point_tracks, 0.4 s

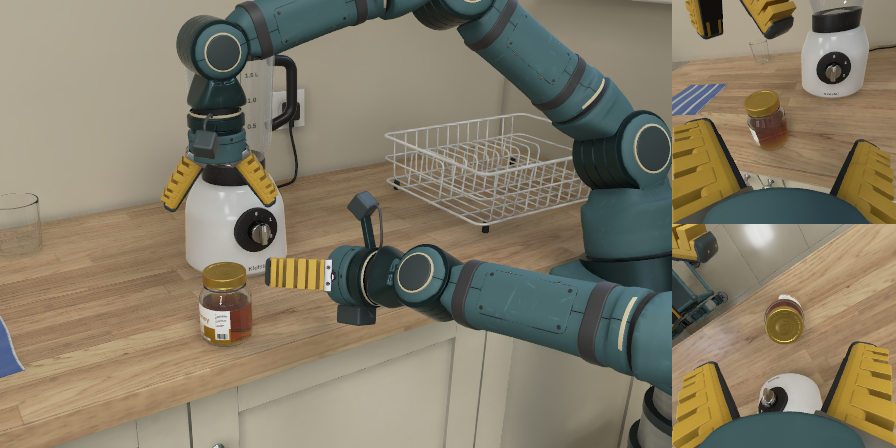R -147 -25 910, -1 93 38, -99 5 -16, 84. L -38 59 894, -73 -2 69, 68 4 73, 87. Camera 516, 2 -93 -38
0: (214.7, 110.6, 0.864)
1: (260.4, 201.3, 0.918)
2: (178.3, 205.3, 0.901)
10: (378.6, 277.0, 0.812)
11: (334.2, 269.4, 0.933)
12: (273.1, 270.4, 0.855)

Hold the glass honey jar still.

0: (214.3, 115.1, 0.865)
1: (249.9, 209.8, 0.905)
2: (188.4, 204.8, 0.918)
10: (372.1, 297.5, 0.848)
11: (312.1, 271.1, 0.953)
12: (263.8, 292.1, 0.864)
